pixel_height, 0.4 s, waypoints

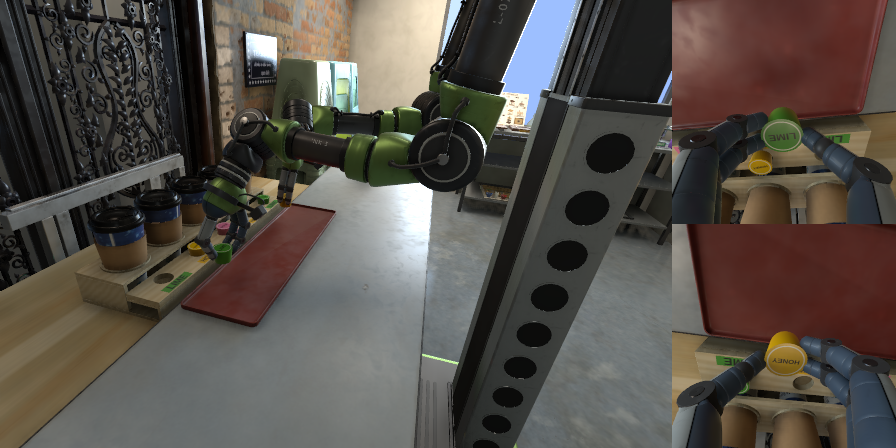R -117 359 914, -17 99 1, -1 0 -100, 30, tips 0 -24 145, 12 24 146, -12 24 146. L -204 358 602, -15 99 8, -46 0 -89, 31, tips 0 24 145, 12 -24 147, -12 -24 146. Base. Camera 438, 3 43 90, 100 -7 0

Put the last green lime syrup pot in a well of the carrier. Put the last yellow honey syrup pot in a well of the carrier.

R249197073500501501485t500509497i500491498m500491498 L166255074500496501486t500491497i500508498m500508498 B500500500
